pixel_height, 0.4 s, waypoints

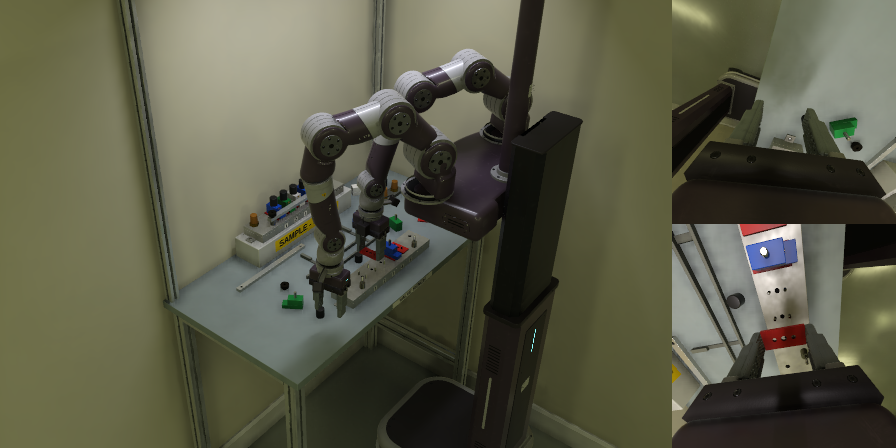R 95 1280 1758, 1 100 1, 77 0 -63, 57. L -19 1285 1517, 0 100 0, -87 0 49, 56. Base. Camera 1382, 0 56 83, 100 0 0

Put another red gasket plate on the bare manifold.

R362265068499500501490 L329306097500500500500 B500500500
